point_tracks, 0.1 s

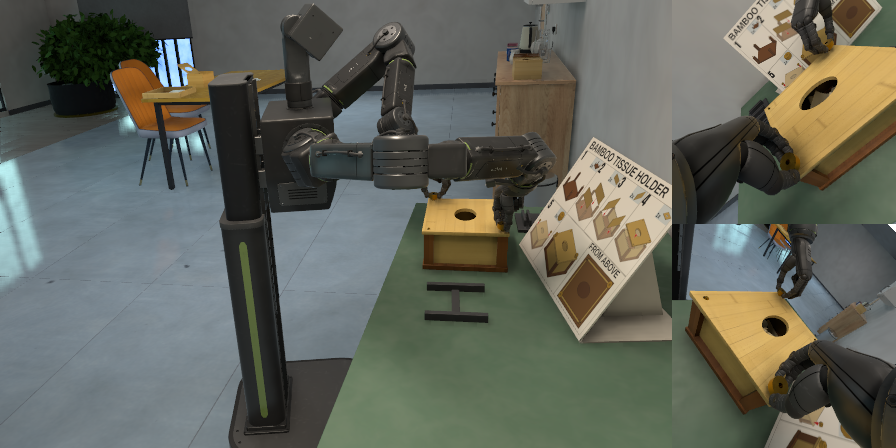R 367 1 1238, 6 93 36, -5 -35 93, 16, tips 12 25 104, 20 55 105, 5 53 105, -9 36 47, -18 35 42. L 248 -78 1450, 5 92 38, -98 -3 21, 17, tips 13 -25 104, 20 -55 105, 5 -54 105, -9 -36 47, -18 -35 43. Base. Camera 592, -6 -93 -37
0: (505.9, 170.0, 1.195)
1: (506.1, 226.2, 1.221)
2: (500.7, 220.4, 1.255)
3: (0.012, 0.025, 0.104)
4: (0.020, 0.055, 0.105)
5: (0.005, 0.053, 0.105)
6: (-0.009, 0.036, 0.047)
7: (-0.018, 0.035, 0.042)
10: (432.9, 146.7, 1.404)
11: (425.0, 192.4, 1.454)
12: (439.7, 192.7, 1.446)
13: (0.013, -0.025, 0.104)
14: (0.020, -0.055, 0.105)
15: (0.005, -0.054, 0.105)
16: (-0.009, -0.036, 0.047)
17: (-0.018, -0.035, 0.043)
base: (0.000, 0.000, 0.000)

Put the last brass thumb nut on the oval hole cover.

0: (505.5, 170.3, 1.195)
1: (501.4, 225.0, 1.231)
2: (504.4, 221.7, 1.247)
3: (0.017, 0.044, 0.098)
4: (0.018, 0.044, 0.101)
5: (0.005, 0.048, 0.103)
10: (432.6, 146.7, 1.405)
11: (428.8, 191.7, 1.459)
12: (435.5, 193.5, 1.443)
13: (0.015, -0.043, 0.098)
14: (0.018, -0.045, 0.102)
15: (0.005, -0.046, 0.102)
